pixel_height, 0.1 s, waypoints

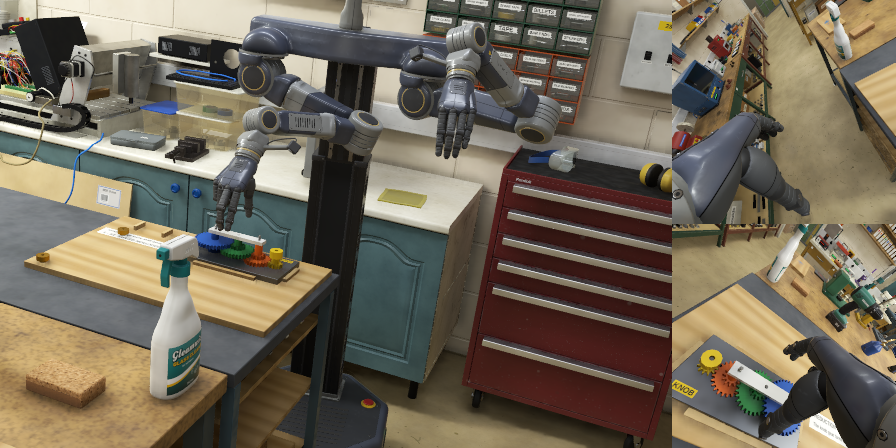R -159 603 1636, -1 100 -3, -36 -3 -93, 96, tips 15 -11 123, 24 106 124, 6 105 126, -10 41 66, -22 39 59. L 266 364 1565, 0 100 0, 16 0 99, 96, tips 15 12 123, 21 -106 124, 4 -106 125, -13 -107 122, -28 -104 102. Base. Camera 724, 4 34 94, 99 -11 0

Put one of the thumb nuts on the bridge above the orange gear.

R233218121501500500496t500507501i500491501m500494500l501501499 L442144360500500500500 B500500500
